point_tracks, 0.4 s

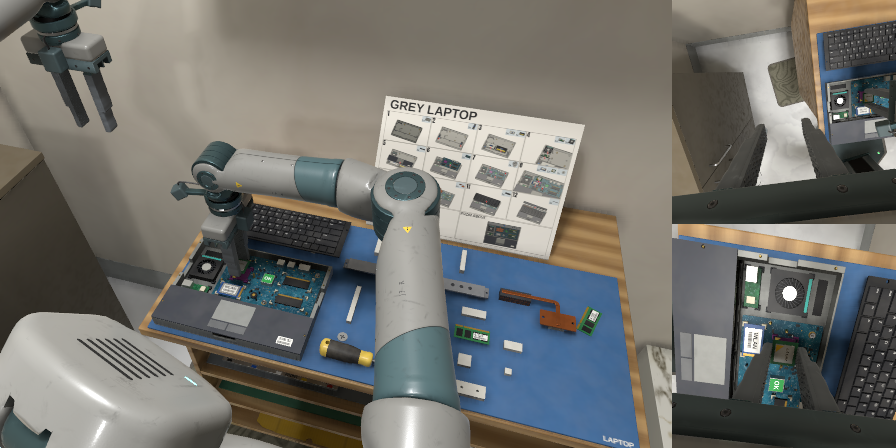R -204 81 1064, 0 70 72, 27 -69 67, 34. L -449 -192 945, 0 70 72, 96 19 -20, 50. Base. Camera 1696, 0 -70 -72
0: (229.1, 221.7, 0.978)
1: (232.7, 271.2, 1.046)
2: (243.0, 252.2, 1.082)
10: (70.4, 60.5, 0.860)
11: (111.0, 123.0, 0.939)
12: (78.6, 117.3, 0.952)
base: (0.000, 0.000, 0.000)

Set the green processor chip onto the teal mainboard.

0: (231.1, 225.9, 0.985)
1: (235.2, 273.7, 1.056)
2: (244.1, 256.8, 1.088)
10: (70.4, 60.5, 0.860)
11: (111.0, 123.1, 0.939)
12: (78.6, 117.3, 0.952)
